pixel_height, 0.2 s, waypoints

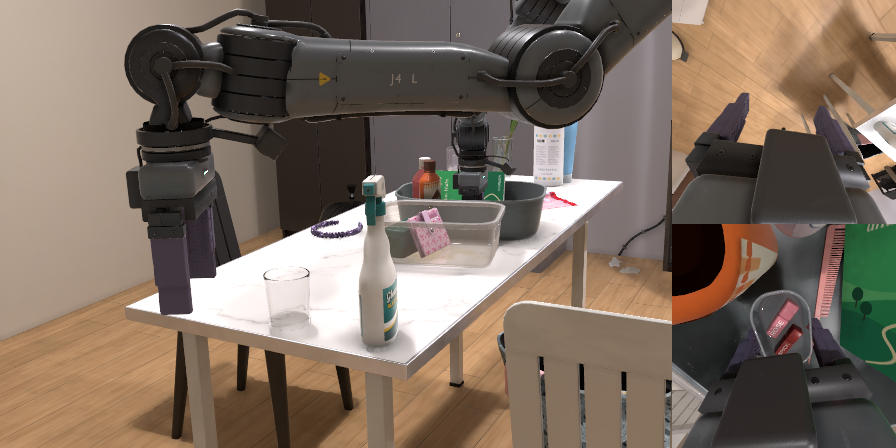R 305 470 1806, 0 100 0, 38 0 92, 71. L -154 237 722, 0 100 0, 6 0 100, 94. Base. Camera 504, -1 25 97, 100 5 0

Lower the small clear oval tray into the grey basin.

R473222029501499500510 L188281268 B500500500
